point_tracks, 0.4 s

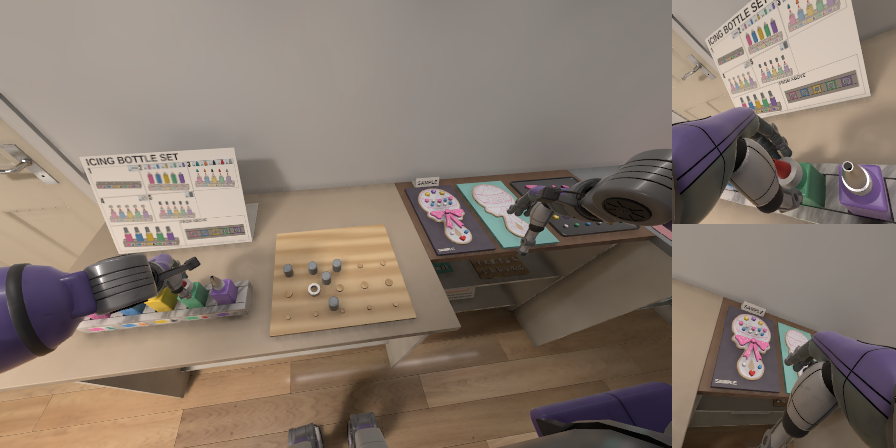R 394 10 482, 0 66 75, 34 -70 63, 96, tips 15 -12 123, 21 106 124, 4 106 125, -13 107 122. L -361 146 528, 0 66 75, 64 57 -51, 40, tips 15 -19 125, 24 -74 125, 6 -74 126, -10 -40 66. Base. Camera 1429, 0 -66 -75
0: (559.9, 183.0, 0.393)
1: (523.0, 248.3, 0.446)
2: (513.7, 209.6, 0.519)
3: (0.015, -0.012, 0.123)
4: (0.021, 0.106, 0.124)
5: (0.004, 0.106, 0.125)
6: (-0.013, 0.107, 0.122)
10: (149.8, 257.1, 0.437)
11: (185.6, 294.1, 0.513)
12: (178.1, 276.0, 0.543)
13: (0.015, -0.019, 0.125)
14: (0.024, -0.074, 0.125)
15: (0.006, -0.074, 0.126)
16: (-0.010, -0.040, 0.066)
base: (0.000, 0.000, 0.000)

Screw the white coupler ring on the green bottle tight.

0: (560.0, 182.9, 0.393)
1: (523.0, 248.2, 0.446)
2: (513.7, 209.5, 0.518)
10: (150.4, 257.1, 0.439)
11: (194.7, 284.5, 0.529)
12: (169.2, 285.3, 0.528)
13: (0.015, -0.020, 0.125)
15: (0.006, -0.074, 0.125)
16: (-0.010, -0.040, 0.065)
